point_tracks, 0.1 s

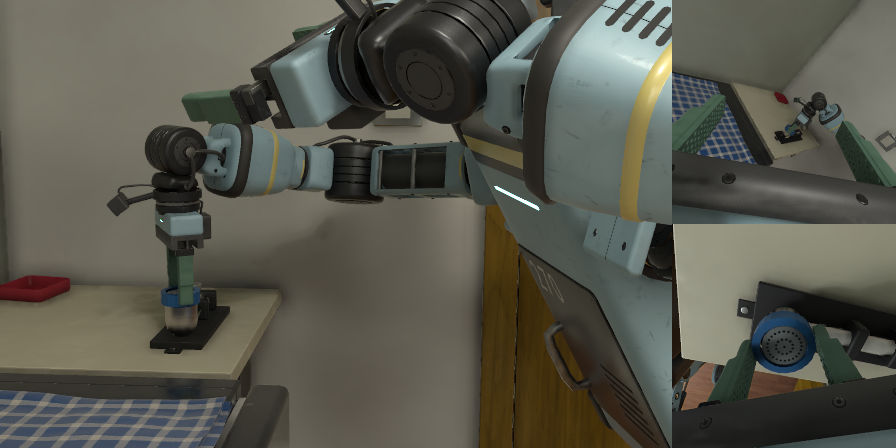R -228 99 1363, 0 98 18, -37 -16 91, 56. L -62 -118 722, -66 -6 75, 66 -52 54, 110. Base. Camera 1248, 0 -99 -16
0: (177.0, 209.6, 1.342)
1: (185.5, 296.2, 1.329)
2: (174.2, 284.3, 1.398)
10: (359.9, 59.3, 0.632)
11: (312.0, 36.9, 0.757)
12: (193.4, 108.8, 0.687)
base: (0.000, 0.000, 0.000)

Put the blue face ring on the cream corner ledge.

0: (177.1, 209.5, 1.342)
1: (184.7, 294.6, 1.337)
2: (175.0, 285.7, 1.389)
10: (360.1, 59.2, 0.632)
11: (312.2, 36.7, 0.757)
12: (193.5, 108.7, 0.687)
